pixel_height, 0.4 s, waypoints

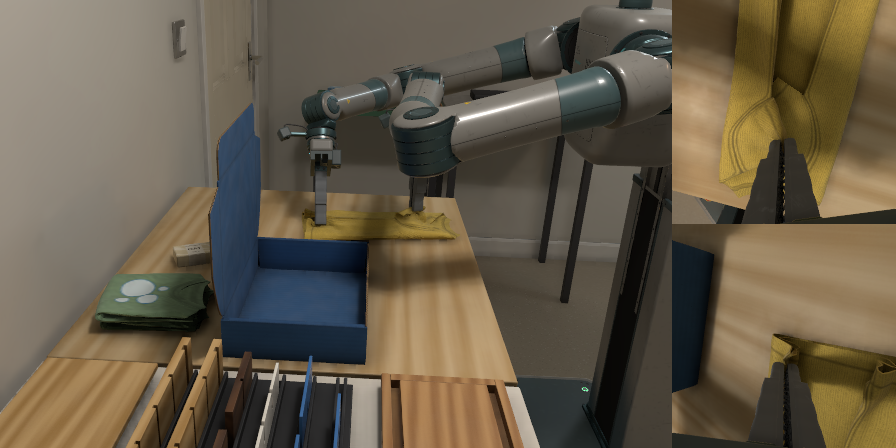R -20 523 1318, 2 83 -56, -3 56 83, 3. L 193 499 1368, 0 100 0, -37 0 93, 3. Base. Camera 557, 1 37 93, 100 -3 0

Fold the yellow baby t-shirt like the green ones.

R320220029495500500501 L413210035500487500497 B500500500
